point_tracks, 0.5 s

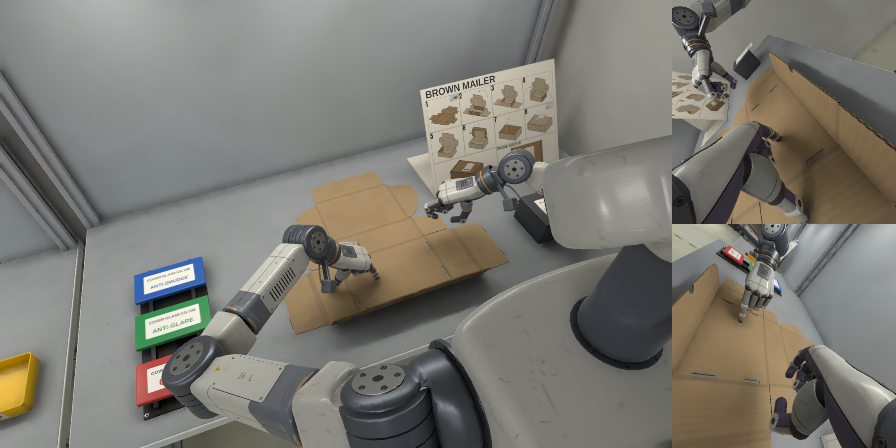R 271 -8 1074, -13 65 75, -98 -18 -2, 18, tips 17 24 106, 17 70 107, 6 43 74, -10 40 66, -22 39 60. L 46 141 1029, 2 61 79, -96 25 -16, 71, tips 15 12 123, 15 -103 124, 6 -43 75, -10 -40 66, -21 -38 60. Base. Camera 868, -5 -68 -74
0: (458.5, 185.7, 0.985)
1: (449.2, 221.0, 1.075)
2: (434.7, 218.4, 1.074)
3: (0.017, 0.024, 0.106)
4: (0.017, 0.070, 0.107)
5: (0.006, 0.043, 0.074)
6: (-0.010, 0.040, 0.066)
7: (-0.022, 0.039, 0.060)
10: (354.6, 253.5, 0.934)
11: (336.0, 286.0, 1.022)
12: (371.5, 276.0, 1.037)
13: (0.015, 0.012, 0.123)
14: (0.015, -0.103, 0.124)
15: (0.006, -0.043, 0.075)
16: (-0.010, -0.040, 0.066)
17: (-0.021, -0.038, 0.060)
base: (0.000, 0.000, 0.000)

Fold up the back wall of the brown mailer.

0: (451.3, 180.2, 1.084)
1: (445.6, 213.1, 1.174)
2: (432.6, 213.5, 1.168)
5: (0.006, 0.044, 0.075)
6: (-0.010, 0.040, 0.067)
7: (-0.021, 0.039, 0.060)
10: (355.7, 257.5, 0.942)
11: (338.3, 289.3, 1.028)
12: (367.7, 282.0, 1.042)
14: (0.021, -0.091, 0.128)
17: (-0.021, -0.039, 0.060)
